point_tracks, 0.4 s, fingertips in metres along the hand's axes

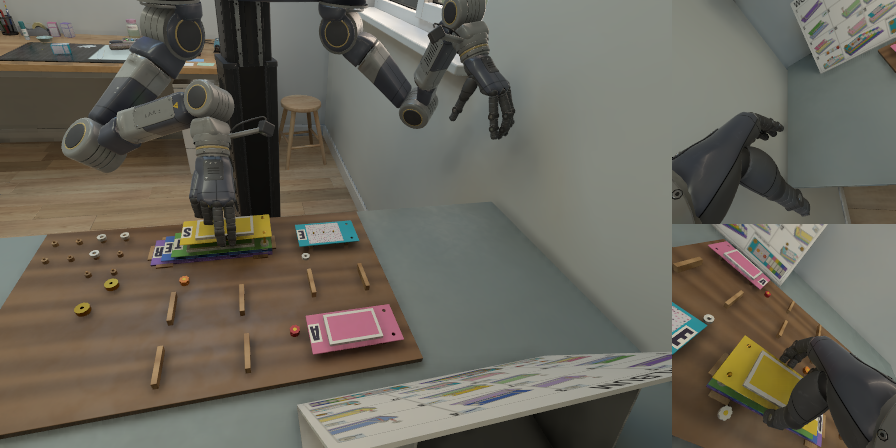R -215 6 685, -10 79 60, 22 61 -76, 69, tips 15 3 124, 24 87 125, 6 88 125, -10 41 61, -22 40 55. L 309 -223 774, -5 80 59, -56 -52 65, 96, tips 15 12 123, 21 -106 124, 4 -106 125, -13 -107 122, -28 -104 102. Base. Camera 1311, 8 -78 -62
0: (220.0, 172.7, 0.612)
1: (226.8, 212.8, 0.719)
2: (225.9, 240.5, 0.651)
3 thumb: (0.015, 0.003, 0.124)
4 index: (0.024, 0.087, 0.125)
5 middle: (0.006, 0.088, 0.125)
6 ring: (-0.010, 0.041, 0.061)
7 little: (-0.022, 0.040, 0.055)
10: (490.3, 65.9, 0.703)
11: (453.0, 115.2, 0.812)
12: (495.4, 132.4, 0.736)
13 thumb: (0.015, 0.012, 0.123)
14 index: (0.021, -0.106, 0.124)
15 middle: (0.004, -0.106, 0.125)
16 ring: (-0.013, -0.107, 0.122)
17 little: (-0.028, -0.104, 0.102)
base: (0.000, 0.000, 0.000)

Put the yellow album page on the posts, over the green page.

0: (219.7, 175.7, 0.616)
1: (226.5, 217.3, 0.716)
2: (225.7, 240.5, 0.660)
3 thumb: (0.016, 0.008, 0.124)
4 index: (0.024, 0.085, 0.125)
5 middle: (0.006, 0.086, 0.124)
7 little: (-0.021, 0.040, 0.056)
10: (490.2, 65.9, 0.703)
11: (452.9, 115.2, 0.812)
12: (495.4, 132.4, 0.736)
